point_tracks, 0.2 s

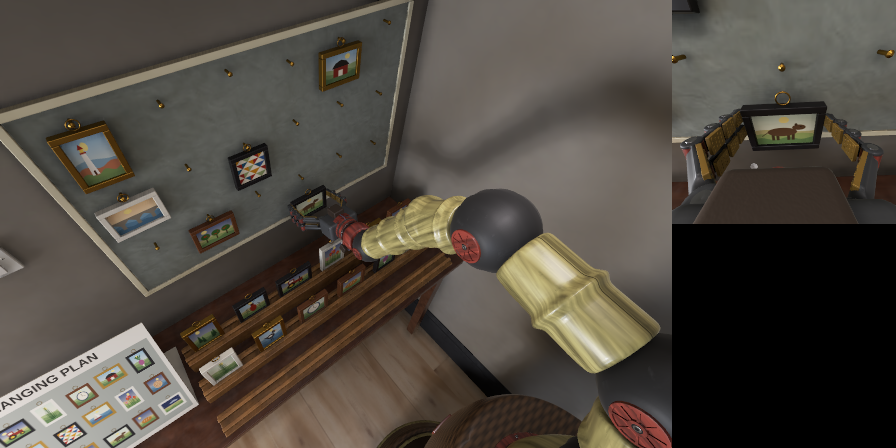R -79 -69 1030, -58 -44 69, 80 -47 38, 119. Base. Camera 1037, 1 -63 -78
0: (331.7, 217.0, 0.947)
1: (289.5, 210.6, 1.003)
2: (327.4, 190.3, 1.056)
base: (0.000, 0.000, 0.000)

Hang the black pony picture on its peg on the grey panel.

0: (331.2, 213.9, 0.941)
1: (290.3, 206.8, 0.999)
2: (325.5, 188.1, 1.048)
